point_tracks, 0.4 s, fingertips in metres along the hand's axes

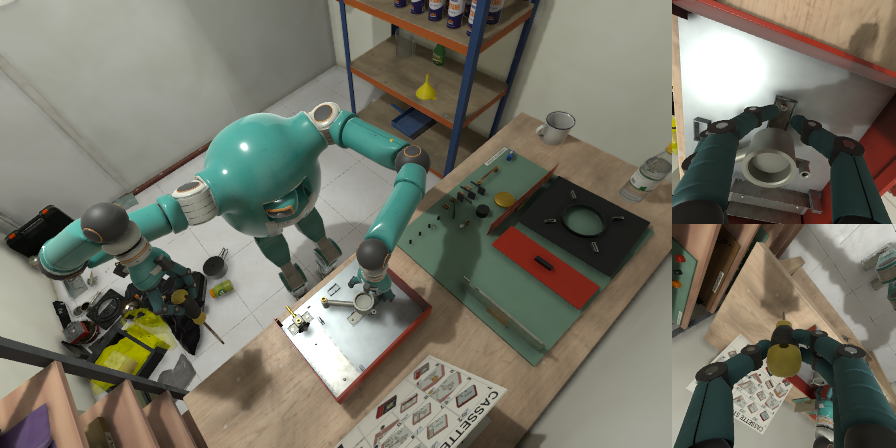R -332 168 754, 32 73 61, 7 -66 75, 22, tips 0 -21 144, 12 17 146, -12 20 146. L 109 194 958, 12 54 83, 82 42 -39, 43, tips 0 16 146, 12 -14 147, -12 -74 147. Base. Camera 972, -13 -54 -83
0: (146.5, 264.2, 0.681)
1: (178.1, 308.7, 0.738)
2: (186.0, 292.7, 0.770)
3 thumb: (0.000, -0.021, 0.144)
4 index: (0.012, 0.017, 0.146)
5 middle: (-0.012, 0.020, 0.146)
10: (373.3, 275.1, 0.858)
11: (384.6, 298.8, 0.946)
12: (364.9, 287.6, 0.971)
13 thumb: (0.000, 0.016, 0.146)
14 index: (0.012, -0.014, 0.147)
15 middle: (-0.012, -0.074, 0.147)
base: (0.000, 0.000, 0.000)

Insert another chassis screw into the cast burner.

0: (146.4, 264.1, 0.681)
1: (179.5, 305.8, 0.744)
2: (184.6, 295.3, 0.764)
3 thumb: (0.000, 0.014, 0.125)
4 index: (0.012, -0.015, 0.129)
5 middle: (-0.012, -0.013, 0.128)
10: (373.2, 273.7, 0.851)
11: (384.5, 297.6, 0.940)
12: (364.8, 286.3, 0.964)
13 thumb: (0.000, 0.015, 0.146)
14 index: (0.012, -0.014, 0.146)
15 middle: (-0.012, -0.074, 0.146)
